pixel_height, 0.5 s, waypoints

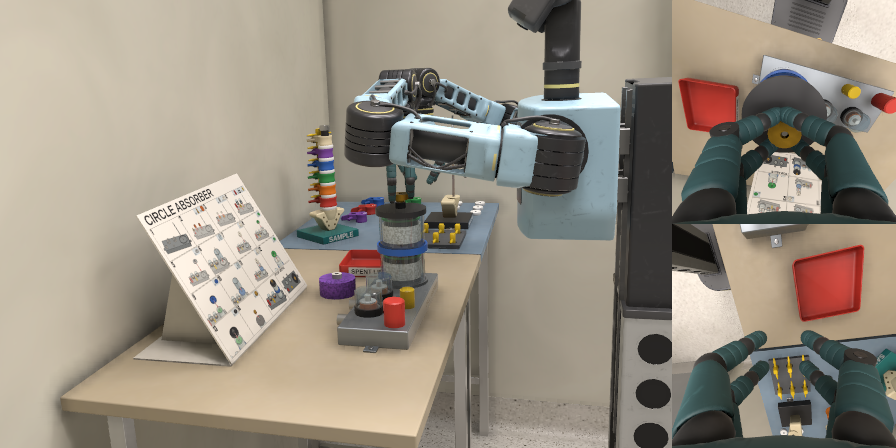R 189 287 1640, -1 100 0, -92 -1 40, 33, tips 19 -25 131, 19 25 131, -19 25 131, -19 -25 131. L 120 283 1422, 0 100 0, -5 0 -100, 0, tips 20 2 126, 19 -7 128, -19 -12 130, -19 14 131. Base. Camera 506, -1 23 97, 100 5 0

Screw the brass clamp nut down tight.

R421176220500500500501t500499500i500501500m500500500r500500500 L400194223500500500533t500525504i500479502m500492500r500507499 B500500500
